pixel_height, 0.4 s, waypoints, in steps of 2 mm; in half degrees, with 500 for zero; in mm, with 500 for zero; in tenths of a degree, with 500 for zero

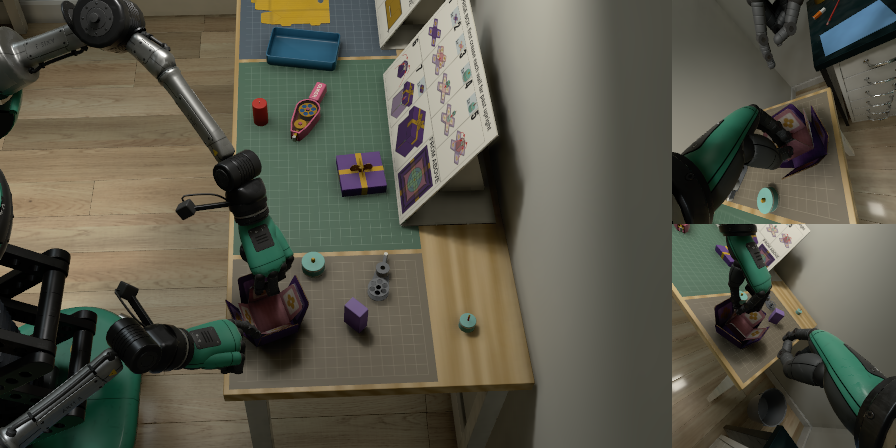R -164 1205 599, 7 100 5, 88 -9 47, 0, tips 33 78 95, 29 110 122, 5 40 64, -10 38 59, -22 38 55. L -117 1263 772, 0 100 -1, -45 1 90, 0, tips 16 -40 124, 24 -51 126, 6 -53 125, -10 -43 56, -22 -42 51. Base. Camera 2154, 1 81 58, 100 -1 0

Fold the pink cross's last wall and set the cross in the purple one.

R223358475t500500501i500500500m500500499r500500500l500500500 L261287440500500500500t503487495i497508497m500506497r500500500l500500500 B500500500
